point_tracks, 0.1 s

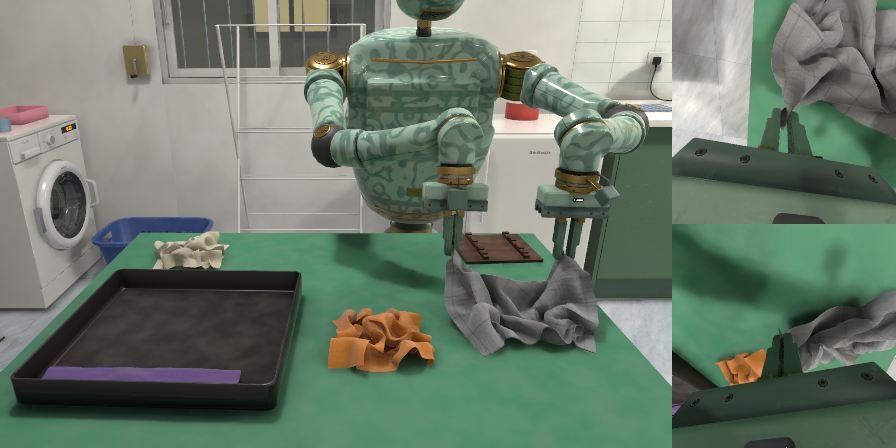R 213 46 954, -2 99 16, 100 3 -6, 3. L 412 51 935, 0 94 35, -100 -2 6, 12. Base. Camera 479, -1 -93 -36
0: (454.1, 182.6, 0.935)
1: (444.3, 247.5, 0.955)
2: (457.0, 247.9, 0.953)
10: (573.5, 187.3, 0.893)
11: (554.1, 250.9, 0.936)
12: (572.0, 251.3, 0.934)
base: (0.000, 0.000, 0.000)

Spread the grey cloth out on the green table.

0: (449.2, 166.0, 0.930)
1: (438.1, 231.0, 0.955)
2: (452.2, 231.4, 0.953)
10: (572.9, 170.3, 0.893)
11: (554.6, 234.5, 0.937)
12: (569.9, 234.8, 0.935)
